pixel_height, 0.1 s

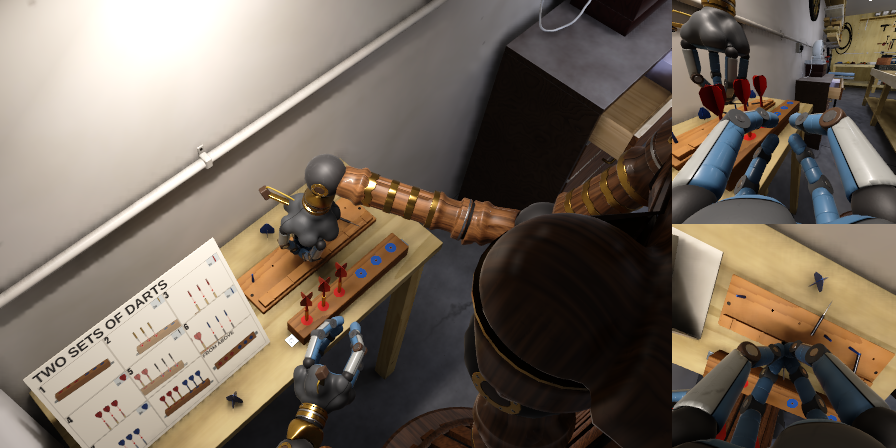R -34 1335 798, -18 98 2, 90 15 42, 0, tips 0 -10 179, 10 0 180, -1 10 178, -11 0 178. L 64 1339 599, 35 0 94, 66 -71 -25, 28, tips 0 24 178, 24 0 179, 0 -24 179, -24 0 179. Base. Camera 1431, 3 84 54, 100 -3 0

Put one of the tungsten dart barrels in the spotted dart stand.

R305240127500500526499t500512493i480500488m501483490r517500490 L345330092500500500501t500500500i500500500 B500500500
